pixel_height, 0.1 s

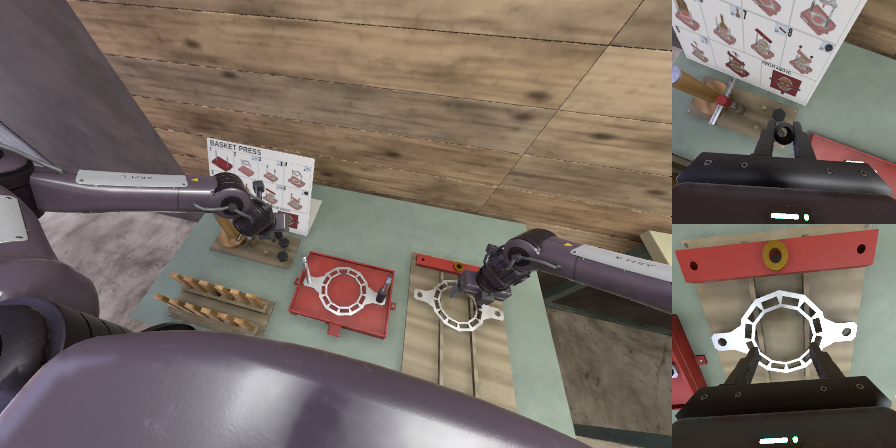R 387 704 233, 0 100 0, 97 0 -25, 72. L -185 598 418, -1 86 51, 100 0 2, 23. Base. Camera 791, 0 82 58, 100 0 0

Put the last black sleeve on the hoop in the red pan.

R466296087500500500500 L281228221500510500477
